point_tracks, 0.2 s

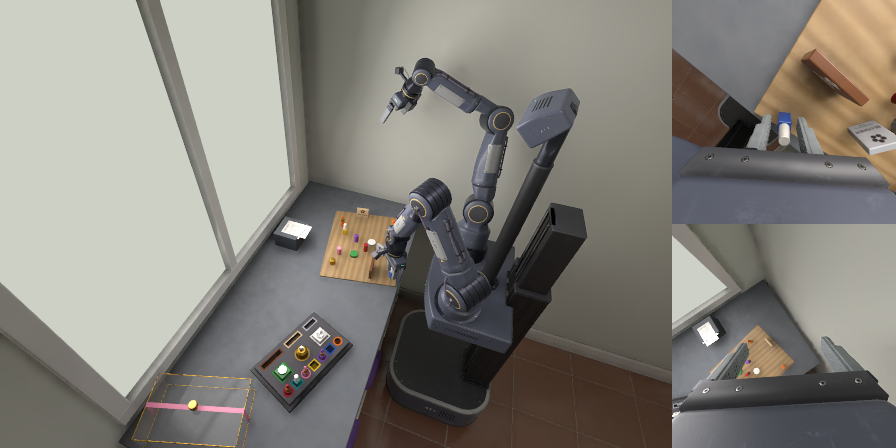R 226 -424 1385, -30 38 87, 77 -44 46, 105. L 225 194 1428, 0 72 69, -32 -66 68, 37. Base. Camera 1169, 0 -72 -70
0: (407.7, 92.7, 1.280)
1: (381.5, 119.1, 1.356)
2: (403.7, 109.6, 1.413)
10: (394.4, 251.4, 1.344)
11: (388.0, 266.0, 1.447)
12: (393.9, 276.6, 1.408)
base: (0.000, 0.000, 0.000)

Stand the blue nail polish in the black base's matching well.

0: (407.6, 92.7, 1.280)
1: (381.4, 119.1, 1.356)
2: (403.6, 109.6, 1.414)
10: (394.4, 251.4, 1.345)
11: (389.9, 269.4, 1.435)
12: (392.0, 273.1, 1.421)
